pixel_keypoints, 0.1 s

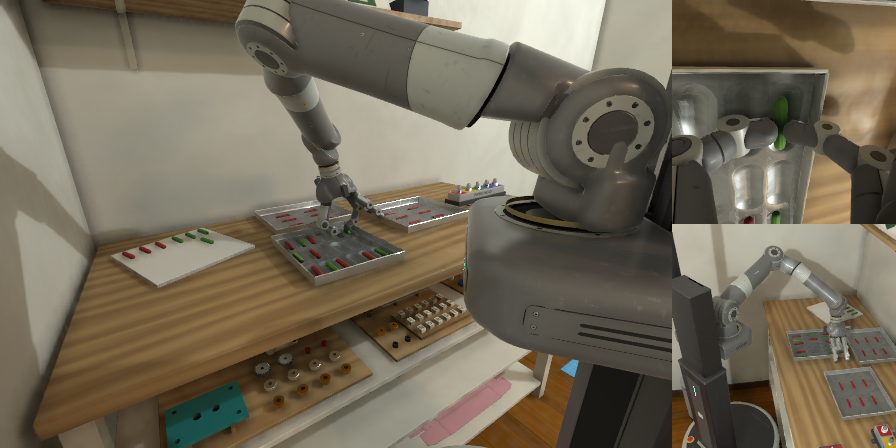R 28 16 925, 24 88 42, 84 -40 37, 4, tips 0 -18 158, 30 119 162, 0 9 160, -30 116 164. Base. Camera 332, -3 -95 -32

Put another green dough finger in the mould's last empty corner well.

R499453500506509502510506499t500502499i500500499m500498499r500499500 B500500500
